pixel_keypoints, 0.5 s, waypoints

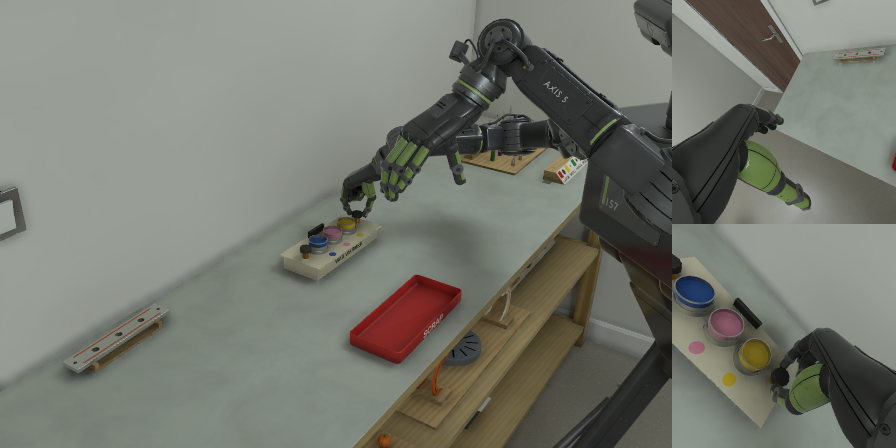R 56 -31 1826, 0 88 47, -94 -17 31, 12, tips 15 29 123, 16 68 125, 7 44 65, -10 40 58, -22 40 53. L 131 -62 1065, 0 89 46, 95 -14 28, 96, tips 15 12 123, 21 -106 124, 4 -106 125, -13 -107 122, -28 -104 102. Base. Camera 885, 0 -89 -46

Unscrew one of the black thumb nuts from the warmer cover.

R521415502522483499520476505t501502500i500496500m500500508r500500506l501499505 L591321500621430500550444500 B500500500
